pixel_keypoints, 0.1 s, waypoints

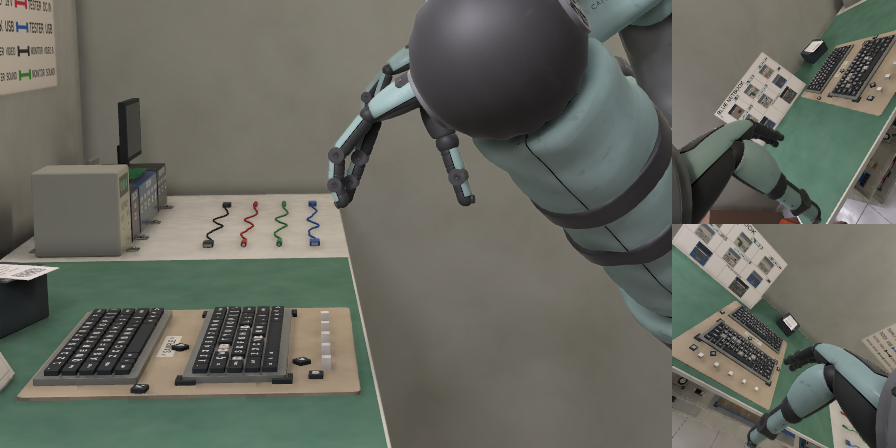R 89 -119 1271, 2 99 17, -98 -2 20, 81, tips 13 -10 103, 18 89 104, 3 90 105. L 56 -25 868, 2 99 17, 98 2 -20, 81, tips 13 10 103, 18 -89 104, 3 -90 105. Base. Camera 1183, -1 -99 -17

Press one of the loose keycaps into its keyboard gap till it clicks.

R574198500616349500533349500 L570230499632452499510449499 B514500509
